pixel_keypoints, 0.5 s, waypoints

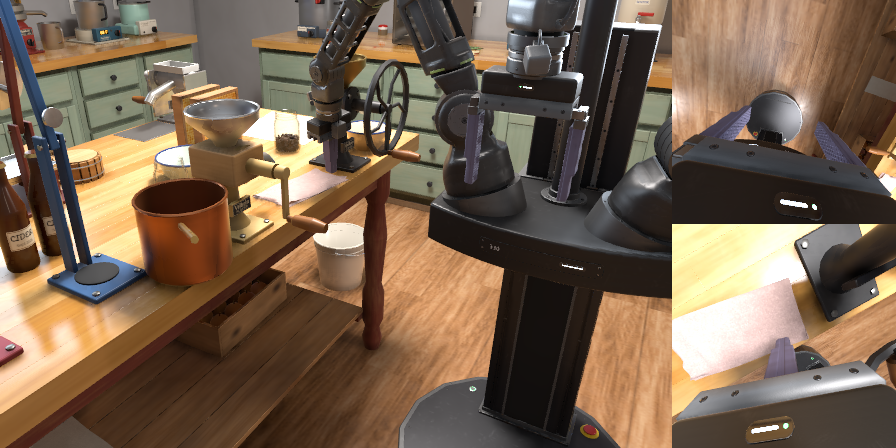R -13 -149 1458, 3 82 57, 71 -42 56, 0. L 240 -57 742, 0 90 45, -86 -22 45, 110. Camera 1427, 0 -89 -45

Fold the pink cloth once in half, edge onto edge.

R462387421448448430454444432 L691301500631422500727449500
